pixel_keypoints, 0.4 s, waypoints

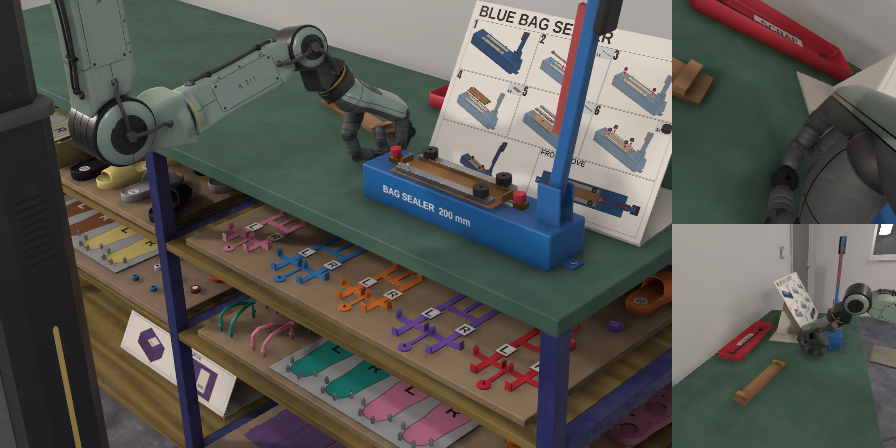R 78 -110 1915, 10 88 47, 96 -21 19, 7, tips 23 36 128, 24 74 130, 8 52 83, -13 48 74. Base. Camera 795, -5 -89 -46

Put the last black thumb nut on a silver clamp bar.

R544278472544381472555376474t501508497i501491496m500500495r500501496 B500500500
